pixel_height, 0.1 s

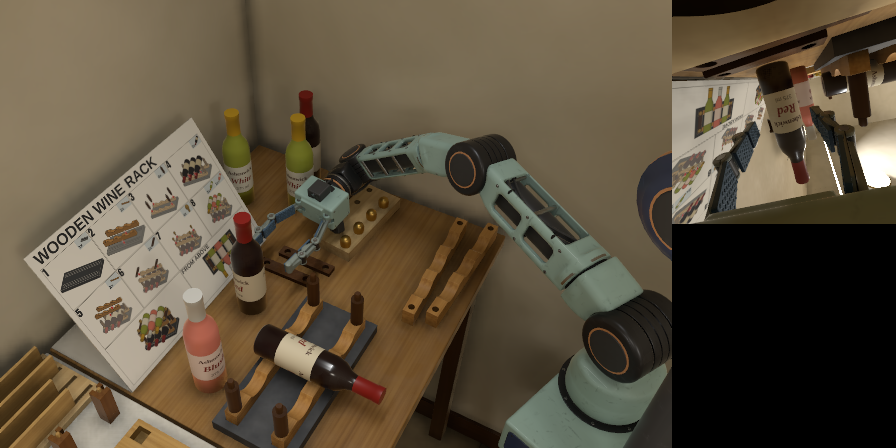R -113 980 908, -60 10 -80, 80 0 -60, 80. Base. Camera 1070, 0 71 71, 100 0 0

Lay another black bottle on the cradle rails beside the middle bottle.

R261262089500500500500 B500500500
